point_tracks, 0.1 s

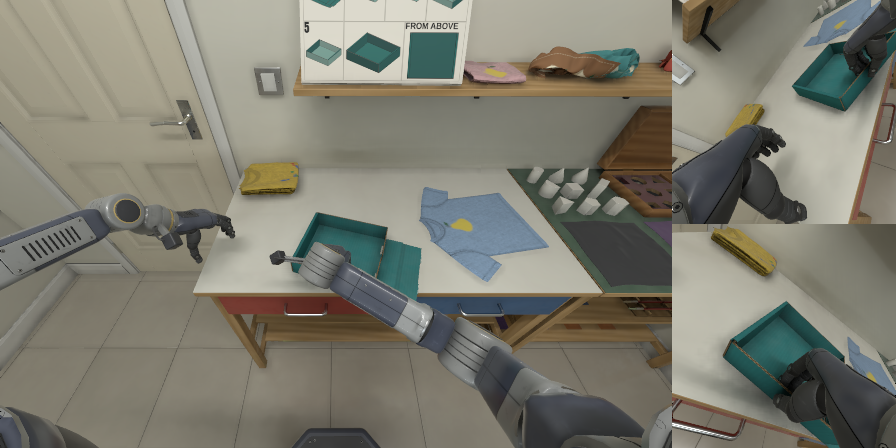R -21 137 713, 0 70 72, 18 -71 68, 0, tips 16 40 124, 22 53 125, 4 51 125, -12 50 121, -28 50 109. L -312 55 681, 2 67 74, -57 62 -54, 83, tips 14 3 124, 21 -95 125, 4 -96 125, -13 -96 122, -27 -96 107. Base. Head 0 46. Camera 1445, 0 -70 -72
0: (326.2, 245.5, 0.627)
1: (326.5, 276.7, 0.707)
2: (328.0, 270.5, 0.720)
3: (0.016, 0.040, 0.124)
4: (0.022, 0.053, 0.125)
5: (0.004, 0.051, 0.125)
6: (-0.012, 0.050, 0.121)
7: (-0.028, 0.050, 0.109)
10: (194.6, 212.0, 0.592)
11: (197.1, 258.2, 0.653)
12: (229.9, 231.7, 0.709)
13: (0.014, 0.003, 0.124)
14: (0.021, -0.095, 0.125)
15: (0.004, -0.096, 0.125)
16: (-0.013, -0.096, 0.122)
17: (-0.027, -0.096, 0.107)
base: (0.000, 0.000, 0.000)
head: (-0.001, 0.799)

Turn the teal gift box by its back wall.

0: (322.5, 244.1, 0.631)
1: (322.9, 275.2, 0.710)
2: (325.2, 269.3, 0.723)
3: (0.016, 0.060, 0.115)
4: (0.020, 0.042, 0.120)
5: (0.004, 0.043, 0.121)
6: (-0.012, 0.048, 0.120)
10: (194.7, 212.0, 0.592)
11: (197.1, 258.2, 0.653)
12: (230.0, 231.7, 0.709)
13: (0.015, 0.003, 0.124)
14: (0.021, -0.096, 0.125)
17: (-0.027, -0.097, 0.106)
head: (-0.001, 0.797)
